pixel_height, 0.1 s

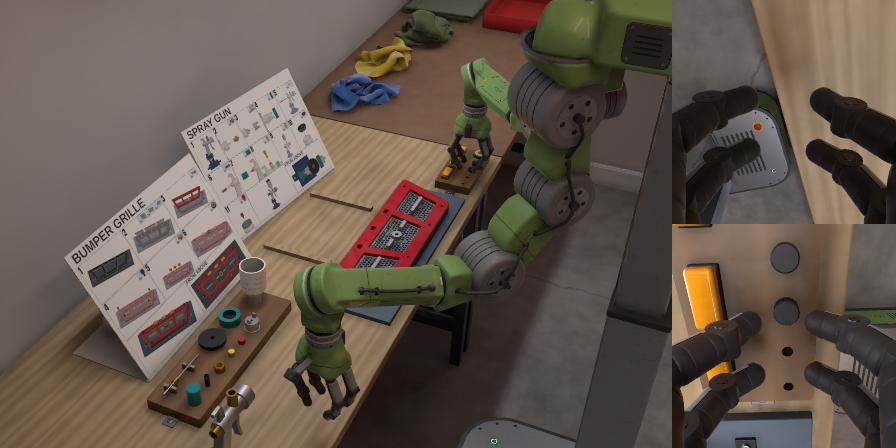R 353 1154 1899, 0 100 0, 90 -1 -43, 25, tips 19 -20 147, 18 20 146, -18 21 146, -18 -21 146. L -24 1092 1003, 0 100 0, -76 0 65, 29, tips 18 23 146, 18 -23 146, -18 -23 146, -18 23 146. Base. Camera 1209, 0 58 81, 100 0 0

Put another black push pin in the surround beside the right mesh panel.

R469166044t500500500i500500500m500499500r500501500 L323399117500500500501t500500500i500499500m500499500r500501500 B500500500
